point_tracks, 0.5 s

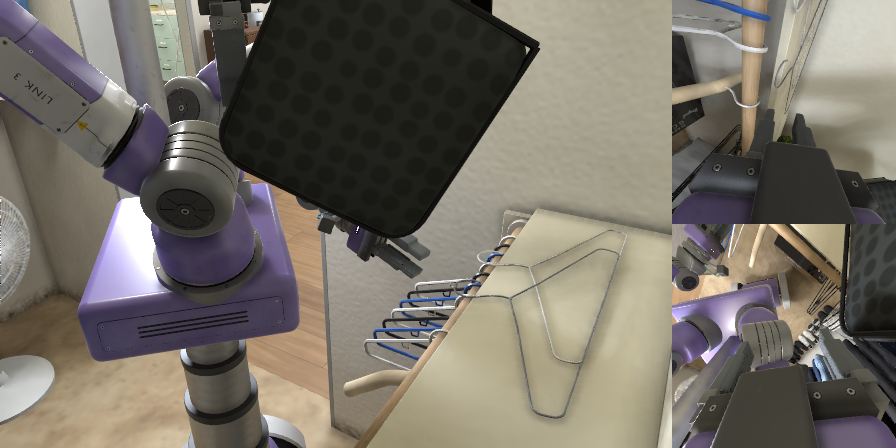R -111 -153 579, 4 89 45, 21 44 -88, 94. L 129 60 866, 71 54 -46, 25 -80 -55, 28. Camera 1458, -4 -89 -45
0: (217.4, -42.7, 0.525)
1: (230.6, 71.3, 0.629)
2: (234.7, 93.2, 0.529)
10: (360.7, 220.3, 0.922)
11: (419.8, 248.8, 0.853)
12: (410.0, 271.1, 0.879)

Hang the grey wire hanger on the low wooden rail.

0: (217.4, -42.4, 0.525)
1: (230.6, 71.5, 0.629)
2: (234.7, 93.6, 0.529)
10: (376.2, 214.1, 0.860)
11: (442.8, 253.3, 0.851)
12: (423.4, 271.0, 0.876)
